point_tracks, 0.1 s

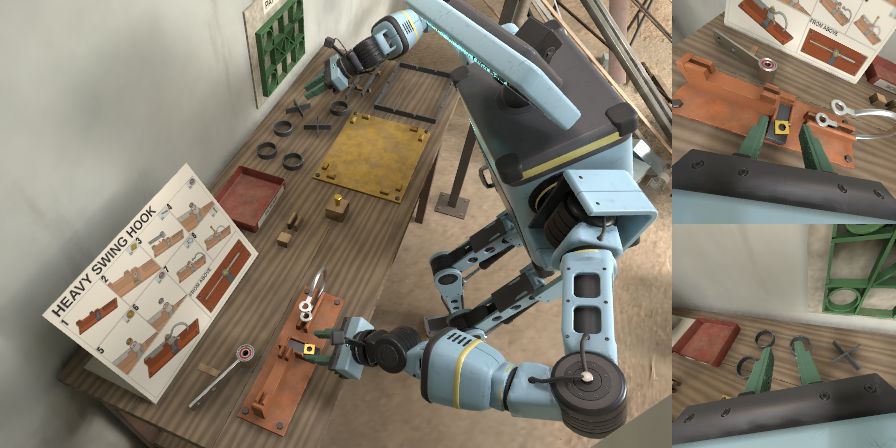R -79 -391 1404, -82 40 41, -5 -77 64, 30. L -41 258 1002, -74 15 66, 30 -80 52, 44. Base. Camera 1001, 1 -64 -77
0: (341.7, 68.7, 1.354)
1: (308.3, 95.4, 1.388)
2: (308.0, 85.4, 1.419)
10: (359.9, 346.8, 0.923)
11: (320.5, 331.6, 1.019)
12: (310.7, 360.1, 0.986)
base: (0.000, 0.000, 0.000)

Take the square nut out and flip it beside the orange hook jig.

0: (341.7, 69.0, 1.355)
1: (308.2, 95.7, 1.389)
2: (307.9, 85.8, 1.420)
10: (360.8, 346.4, 0.923)
11: (322.1, 332.6, 1.020)
12: (311.0, 359.9, 0.983)
